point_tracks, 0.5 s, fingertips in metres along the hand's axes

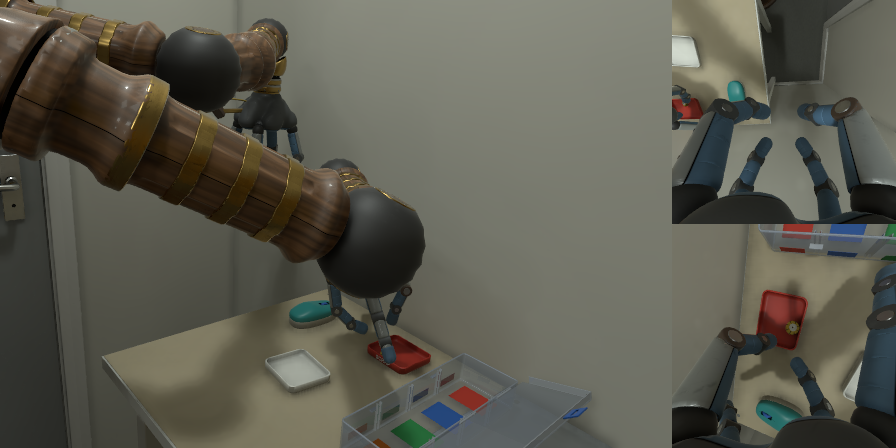R 76 184 1047, 25 91 34, -96 27 -1, 35, tips 0 -28 179, 141 0 162, 0 27 178, -141 0 162. L -157 -101 1196, -8 94 32, -99 -11 9, 60, tips 0 40 179, 40 0 178, 0 -40 179, -39 0 179. Camera 1366, 7 -95 -31
0: (360.3, 264.2, 1.006)
1: (389.4, 316.0, 1.048)
2: (361.3, 324.1, 1.047)
3 thumb: (0.000, -0.028, 0.179)
4 index: (0.141, 0.000, 0.162)
5 middle: (0.000, 0.027, 0.178)
6 ring: (-0.141, 0.000, 0.162)
10: (264.4, 120.3, 1.157)
11: (244.2, 174.0, 1.199)
12: (280.4, 178.0, 1.192)
13 thumb: (0.000, 0.040, 0.179)
14 index: (0.040, 0.000, 0.178)
15 middle: (0.000, -0.040, 0.179)
16 ring: (-0.039, 0.000, 0.179)

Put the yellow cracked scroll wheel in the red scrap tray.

0: (350.9, 228.9, 0.983)
1: (381.0, 283.4, 1.024)
2: (352.0, 291.7, 1.023)
3 thumb: (0.000, -0.028, 0.178)
4 index: (0.146, 0.000, 0.157)
5 middle: (0.000, 0.028, 0.178)
6 ring: (-0.147, 0.000, 0.157)
10: (264.3, 120.2, 1.157)
11: (244.2, 174.0, 1.199)
12: (280.4, 177.9, 1.192)
13 thumb: (0.000, 0.039, 0.179)
14 index: (0.039, 0.000, 0.179)
